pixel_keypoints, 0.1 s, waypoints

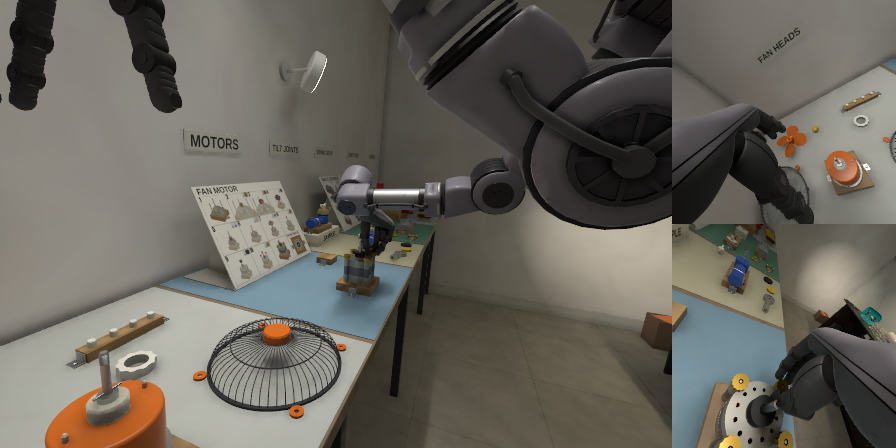R 103 77 924, -6 98 20, 73 -9 68, 15, tips 14 32 123, 22 62 125, 5 63 125, -12 41 59, -27 38 54. L -162 -85 203, -5 98 20, 99 8 -15, 96, tips 15 12 123, 26 -105 124, 5 -106 125, -16 -106 122, -40 -102 103. Base. Camera 360, 5 -98 -20

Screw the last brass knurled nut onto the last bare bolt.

R538477499537541489534536509t500499500i500499500m500500500r500500500l500500500 L222074497 B500500500
